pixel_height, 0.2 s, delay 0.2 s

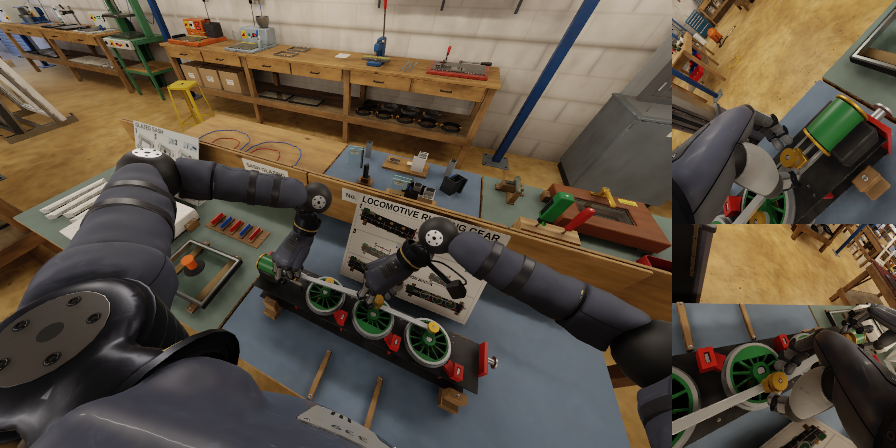R 108 539 237, 1 100 1, -96 1 -29, 30, tips 15 23 124, 25 67 125, 6 70 125, -10 40 66, -21 39 60. L -121 538 318, 1 100 0, 62 0 78, 32, tips 15 -23 124, 24 -70 126, 6 -71 125, -10 -40 66, -21 -39 59. Base. Camera 720, 0 74 67, 100 0 0

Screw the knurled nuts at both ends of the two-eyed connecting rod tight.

R378298181499398500502t500500500i499503501m500500500r500500500l500500500 L291269182500470500499t499500500i500500500m500501500l500500500 B500500500
